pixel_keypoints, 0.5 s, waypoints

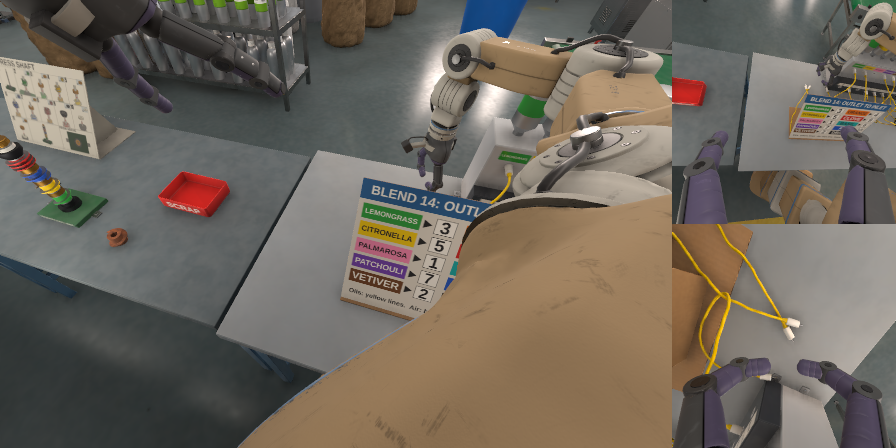R 234 -112 728, 0 61 79, -14 -79 60, 26, tips 0 -22 130, 0 21 131. L -133 -137 291, 33 12 94, 94 3 -33, 126, tips 0 75 146, 0 -74 147. Base. Head -45 52. Camera 648, 0 -61 -79

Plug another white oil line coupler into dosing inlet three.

R616422524613470540601458525t500500501i500500500 L237153499 B500500500
